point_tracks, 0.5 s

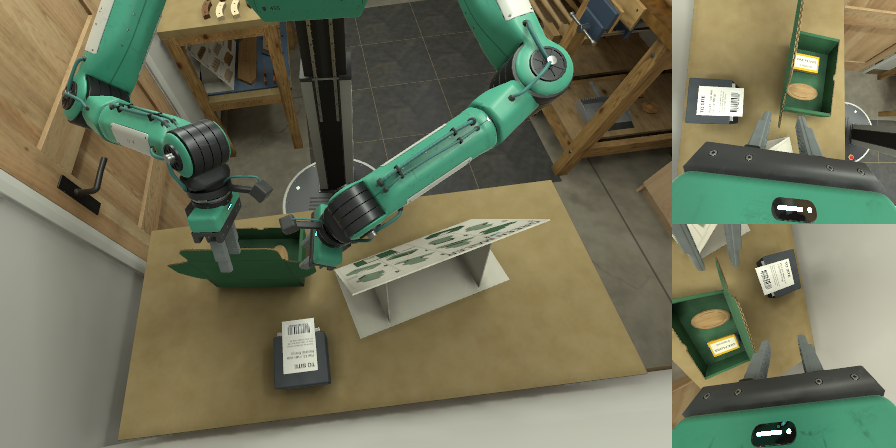R -195 60 615, 5 83 56, -4 56 -82, 40. L -62 63 699, -45 41 80, 1 -89 46, 36. Base. Camera 876, -6 -46 -89
0: (212.1, 198.9, 0.547)
1: (233.6, 245.4, 0.640)
2: (223.8, 266.5, 0.590)
10: (330.7, 231.1, 0.604)
11: (306.2, 241.1, 0.712)
12: (304.8, 266.1, 0.687)
base: (0.000, 0.000, 0.000)

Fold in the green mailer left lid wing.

0: (214.0, 203.8, 0.553)
1: (234.8, 249.1, 0.645)
2: (225.3, 270.4, 0.596)
10: (331.3, 238.3, 0.629)
11: (307.6, 246.9, 0.738)
12: (306.3, 271.2, 0.712)
